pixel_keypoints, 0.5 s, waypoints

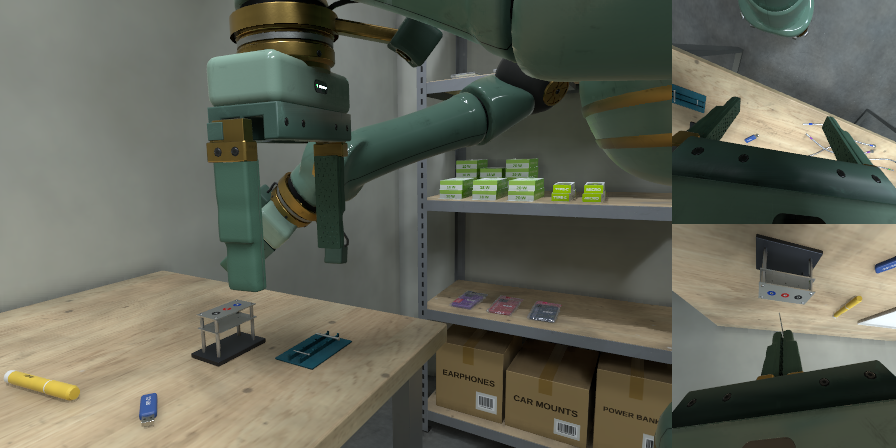R -143 51 622, -70 60 40, -21 36 -91, 2. L -28 17 313, 4 99 15, -39 15 -91, 110. Camera 273, -3 -99 -15

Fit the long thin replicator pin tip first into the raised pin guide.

R449495505395567500388571507 L450268501406569502496510502
